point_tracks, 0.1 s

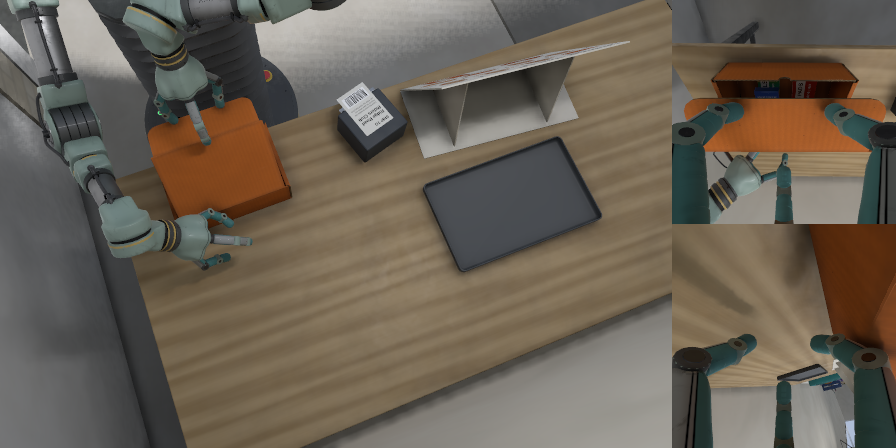R -219 35 1111, 61 8 79, 45 -85 -27, 65, tips 0 -41 147, 34 20 147, -35 20 147. L -272 -208 1044, 9 53 84, 62 -69 37, 95, tips 0 55 146, 48 -27 147, -48 -28 146. Base. Camera 1956, 2 -27 -96
0: (184.3, 236.2, 1.016)
1: (223.8, 256.3, 1.122)
2: (239.8, 222.6, 1.100)
3: (0.000, -0.041, 0.147)
4: (0.034, 0.020, 0.147)
5: (-0.035, 0.020, 0.147)
10: (177.6, 71.9, 0.943)
11: (218.6, 101.2, 1.065)
12: (177.0, 136.7, 1.023)
13: (0.000, 0.055, 0.146)
14: (0.048, -0.027, 0.147)
15: (-0.048, -0.028, 0.146)
base: (0.000, 0.000, 0.000)

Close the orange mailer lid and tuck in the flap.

0: (184.4, 235.8, 1.017)
1: (223.9, 256.1, 1.123)
2: (240.0, 222.3, 1.100)
4: (0.035, 0.020, 0.147)
10: (178.3, 72.4, 0.949)
11: (219.1, 101.8, 1.071)
12: (177.5, 137.2, 1.028)
13: (0.000, 0.056, 0.146)
14: (0.047, -0.028, 0.147)
15: (-0.049, -0.028, 0.147)
